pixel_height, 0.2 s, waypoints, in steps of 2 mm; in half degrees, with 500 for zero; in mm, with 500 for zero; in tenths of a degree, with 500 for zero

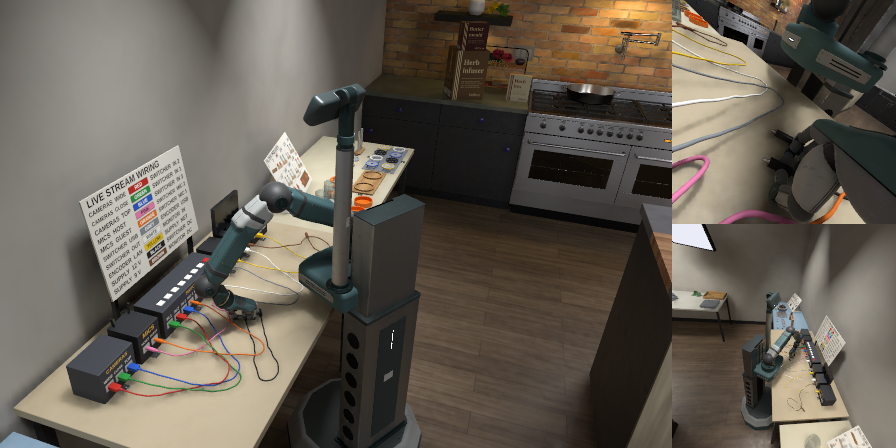R -275 1198 1497, -4 96 26, 99 0 15, 1, tips 18 34 106, 19 56 108, 6 44 67. Base. Camera 2043, 2 48 88, 100 -3 0

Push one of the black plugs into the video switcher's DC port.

R244318425500500500499t503511494i502489493m500500497 B500500500
